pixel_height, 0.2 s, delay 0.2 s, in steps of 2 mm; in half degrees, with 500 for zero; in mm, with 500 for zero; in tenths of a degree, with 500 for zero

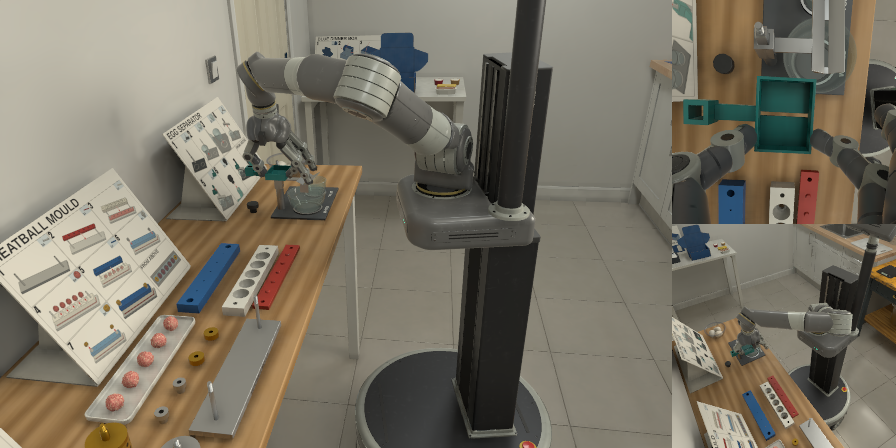R -186 522 1370, 3 97 25, 98 1 -17, 51, tips 0 -39 175, 30 95 176, 0 35 178, -30 95 176. Base. Camera 1556, -2 45 89, 100 5 0

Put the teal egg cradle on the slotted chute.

R286154531501496499485t500517496i500500500m500475493r500500500 B500500500
